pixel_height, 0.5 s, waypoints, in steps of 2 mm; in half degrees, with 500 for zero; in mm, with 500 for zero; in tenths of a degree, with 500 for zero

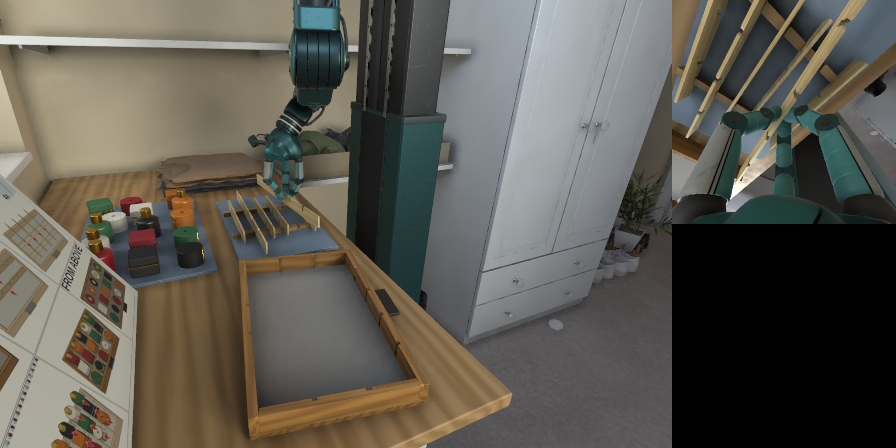R -118 339 909, 0 100 0, 84 0 54, 0, tips 0 -12 153, 6 3 152, -6 3 152. Base. Camera 1179, 1 42 91, 100 -3 0

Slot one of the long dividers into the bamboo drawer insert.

R261185437500434500506t500518490i482489487m518489487 B500500500
